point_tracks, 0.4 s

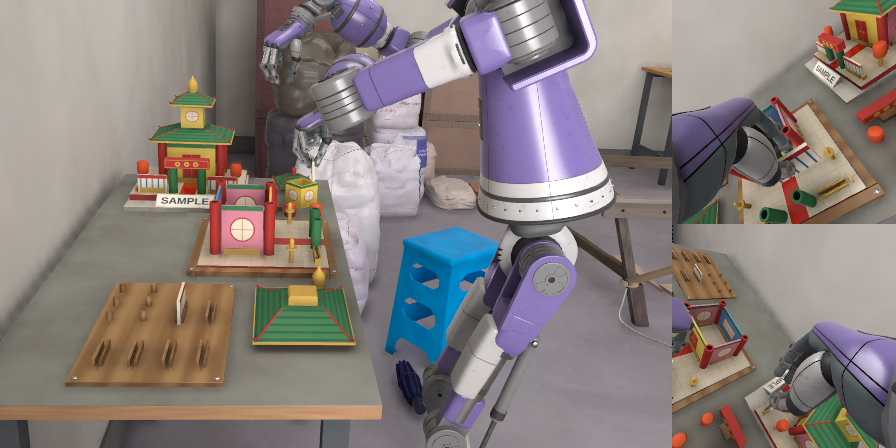R -126 -341 1667, -6 94 33, -82 14 -55, 20, tips 15 30 125, 24 65 125, 6 64 125, -10 40 66. L -52 -139 1558, -5 94 33, 100 2 9, 0, tips 15 -38 124, 24 -54 125, 6 -54 125, -10 -43 56. Base. Camera 1346, 5 -94 -33
0: (283.0, 25.3, 1.627)
1: (288.6, 77.8, 1.678)
2: (274.0, 78.3, 1.656)
3: (0.015, 0.030, 0.125)
4: (0.024, 0.065, 0.125)
5: (0.006, 0.064, 0.125)
6: (-0.010, 0.040, 0.066)
10: (313.7, 105.5, 1.519)
11: (315.9, 160.0, 1.559)
12: (306.8, 159.8, 1.557)
13: (0.015, -0.038, 0.124)
14: (0.024, -0.054, 0.125)
15: (0.006, -0.054, 0.125)
16: (-0.010, -0.043, 0.056)
base: (0.000, 0.000, 0.000)

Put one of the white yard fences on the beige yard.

0: (283.0, 25.4, 1.627)
1: (288.6, 77.9, 1.678)
2: (273.8, 78.4, 1.656)
3: (0.015, 0.029, 0.125)
6: (-0.010, 0.040, 0.065)
10: (315.2, 142.6, 1.562)
11: (317.2, 194.6, 1.603)
12: (308.4, 194.4, 1.601)
13: (0.017, -0.050, 0.120)
14: (0.022, -0.047, 0.123)
15: (0.006, -0.047, 0.122)
